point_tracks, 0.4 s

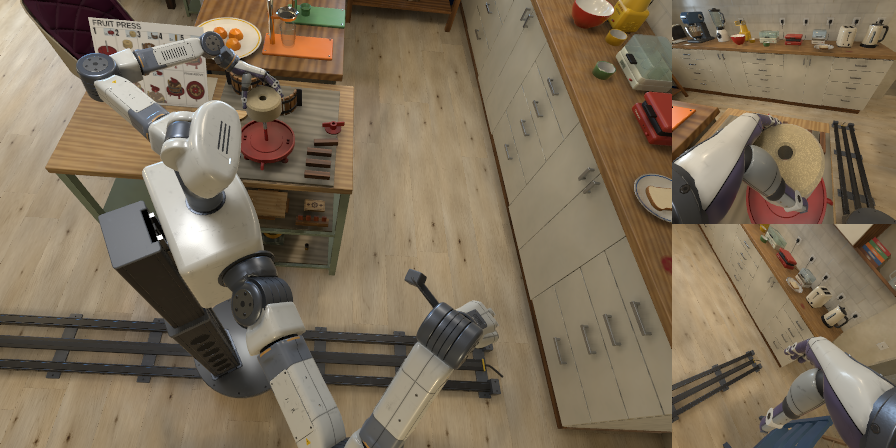R 231 207 759, -8 51 86, 87 -38 31, 96, tips 15 -12 123, 21 106 124, 4 106 125, -13 107 122, -28 104 102. L -244 -411 1288, 21 86 47, -87 38 -30, 96, tips 14 15 121, 21 -113 121, 4 -112 124, -12 -108 121, -28 -101 104. Base. Camera 2023, 8 -51 -86
0: (476.6, 308.8, 0.656)
1: (429.1, 342.6, 0.741)
2: (475.2, 315.1, 0.776)
3: (0.015, -0.012, 0.123)
4: (0.021, 0.106, 0.124)
5: (0.004, 0.106, 0.125)
6: (-0.013, 0.107, 0.122)
7: (-0.028, 0.104, 0.102)
10: (250.3, 61.5, 1.232)
11: (245.1, 104.5, 1.271)
12: (277.6, 94.6, 1.306)
13: (0.014, 0.015, 0.121)
14: (0.021, -0.113, 0.121)
15: (0.004, -0.112, 0.124)
16: (-0.012, -0.108, 0.121)
17: (-0.028, -0.101, 0.104)
base: (0.000, 0.000, 0.000)

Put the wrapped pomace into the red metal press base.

0: (476.4, 309.2, 0.656)
1: (428.9, 342.9, 0.741)
2: (475.0, 315.4, 0.776)
10: (251.7, 77.0, 1.284)
11: (246.5, 117.8, 1.321)
12: (277.8, 108.2, 1.357)
13: (0.011, -0.002, 0.123)
14: (0.019, -0.087, 0.128)
15: (0.005, -0.094, 0.126)
16: (-0.010, -0.098, 0.123)
